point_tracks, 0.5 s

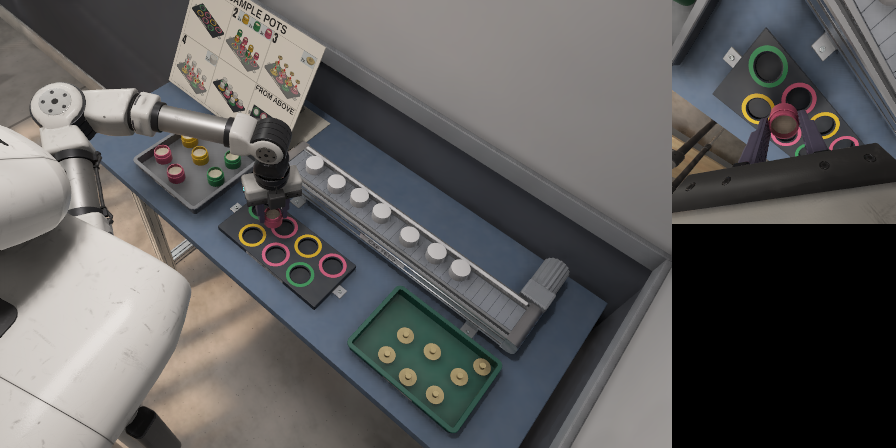R -135 -21 1125, -8 57 82, 94 -22 25, 38. Base. Camera 1004, 8 -57 -82
0: (270.9, 177.1, 1.026)
1: (258.3, 215.9, 1.117)
2: (285.0, 210.1, 1.132)
base: (0.000, 0.000, 0.000)

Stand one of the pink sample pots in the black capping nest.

0: (322.5, 205.8, 1.001)
1: (314.3, 241.1, 1.097)
2: (323.5, 238.9, 1.101)
